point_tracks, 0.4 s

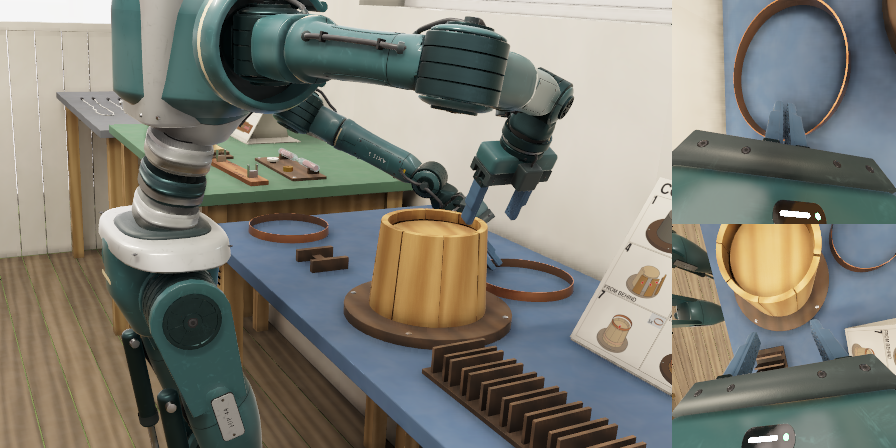R 235 -17 1212, -23 75 62, 90 -8 43, 71. L 313 76 1594, 62 78 7, -79 62 0, 5. Base. Camera 1330, 4 -96 -28
0: (519.6, 147.5, 1.137)
1: (465.3, 213.8, 1.192)
2: (514.3, 209.2, 1.231)
10: (455.6, 213.7, 1.586)
11: (487.3, 264.8, 1.594)
12: (497.1, 257.2, 1.594)
base: (0.000, 0.000, 0.000)

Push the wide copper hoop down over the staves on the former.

0: (517.4, 146.7, 1.142)
1: (463.5, 212.8, 1.197)
2: (512.3, 208.2, 1.236)
10: (435.8, 212.8, 1.611)
11: (466.5, 263.5, 1.619)
12: (477.2, 255.1, 1.619)
